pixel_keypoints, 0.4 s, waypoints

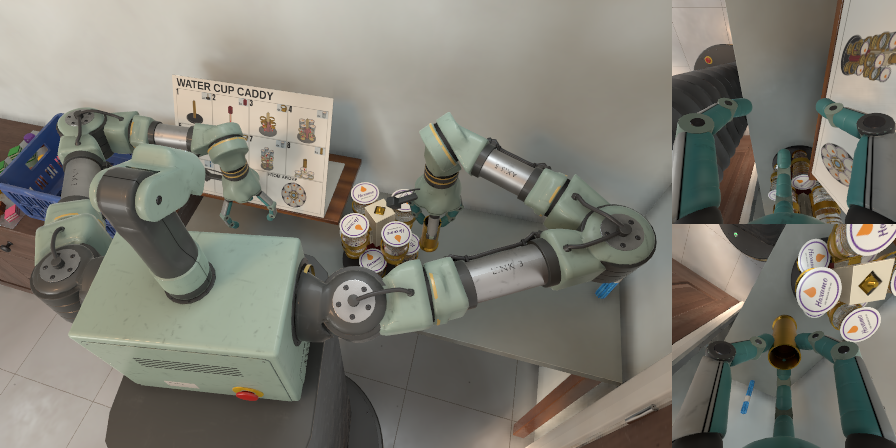R 197 2 940, 7 57 82, 21 -81 55, 28, tips 0 -21 146, 19 11 146, -20 11 146. L -210 -30 1132, 7 57 82, -22 -79 57, 82, tips 0 49 146, 42 -24 146, -43 -25 146. Base. Camera 1859, -7 -57 -82

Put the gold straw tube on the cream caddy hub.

R571367530567438532568420523t500522489i475485484m525484484 L403434500413455502417507498t500500500i500500500m500500500 B500500500
